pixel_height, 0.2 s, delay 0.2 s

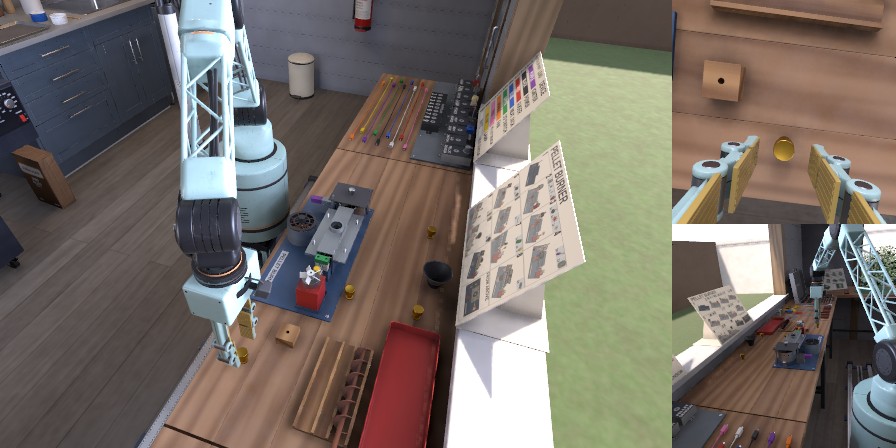R -179 753 458, 0 100 1, -32 1 -95, 57. Base. Camera 823, 2 66 75, 100 -3 0

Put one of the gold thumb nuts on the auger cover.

R239345059499500500482 B500500500
